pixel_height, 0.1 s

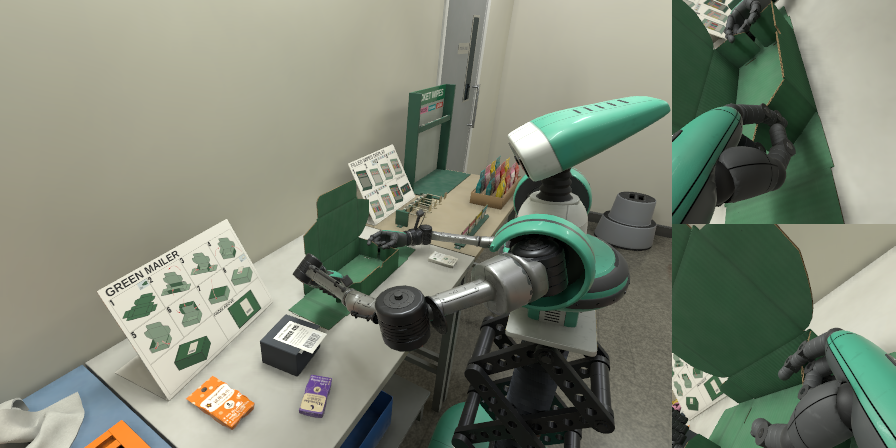R 146 684 1235, -58 6 -81, -82 -3 58, 28, tips 23 17 124, 18 78 126, 6 43 73, -10 41 65, -22 39 59. L -8 712 939, 5 100 8, -43 10 -90, 0, tips 33 -78 94, 29 -107 122, 5 -40 64, -10 -38 59, -22 -37 54. Base. Camera 758, 0 43 90, 100 1 0

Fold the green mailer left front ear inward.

R376248063499500499507t492495500i498504500m500500500r500500500l500500500 L339293047500511501500t500499500i500498499m500500500r500500500l500500500 B500500500
